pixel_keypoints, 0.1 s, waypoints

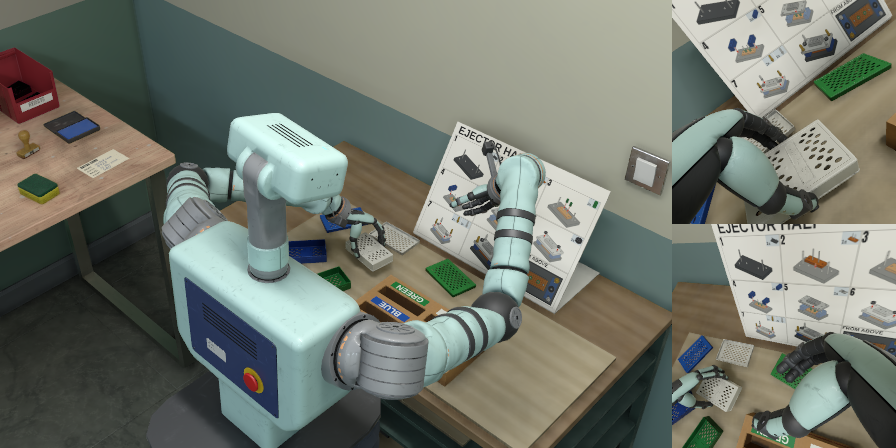R 264 -37 1796, -81 32 50, 56 14 82, 46, tips 13 10 104, 18 69 105, 4 68 105. L 77 57 2014, 19 90 39, -81 37 -46, 57, tips 13 -6 105, 18 -76 105, 3 -76 105. Base. Camera 1353, -2 -78 -62

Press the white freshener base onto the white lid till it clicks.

R675445499616469498631477501t500500500i500500500m500500500 L538432509539508511557491509t501480498i500512500m500508499 B500499500
